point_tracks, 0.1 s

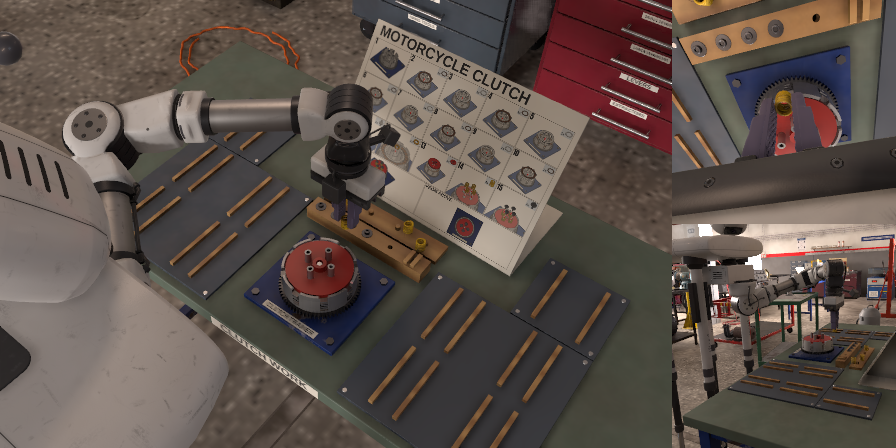R 17 -12 1207, -1 64 77, 79 47 -39, 17. Base. Camera 1026, 0 -65 -76
0: (346.8, 164.0, 1.115)
1: (336.6, 210.2, 1.214)
2: (354.3, 220.7, 1.200)
base: (0.000, 0.000, 0.000)

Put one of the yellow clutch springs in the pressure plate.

0: (335.5, 177.2, 1.103)
1: (329.9, 225.6, 1.198)
2: (339.9, 231.6, 1.190)
